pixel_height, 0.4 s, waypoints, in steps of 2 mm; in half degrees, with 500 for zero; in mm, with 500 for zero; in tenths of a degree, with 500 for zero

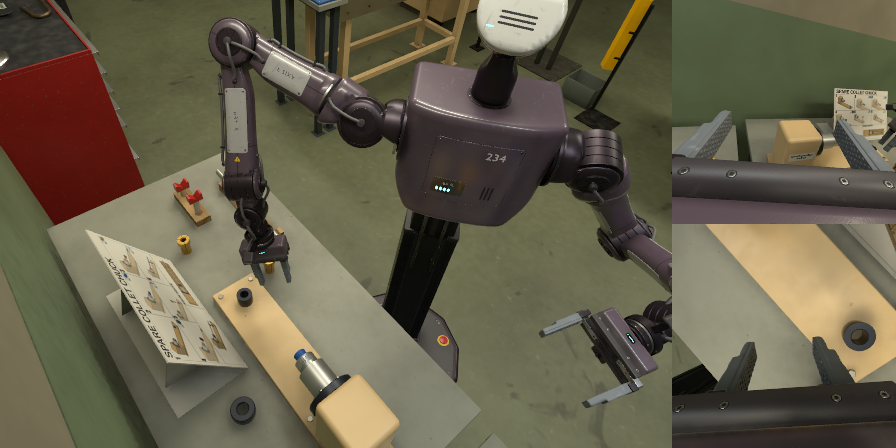R -109 967 624, 22 94 -24, -97 23 -1, 60. L 419 691 292, -93 11 -34, -35 -10 93, 110. Base. Camera 1928, 4 77 64, 100 -5 0

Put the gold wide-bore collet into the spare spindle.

R268245465500551526500 L568364619500500500500
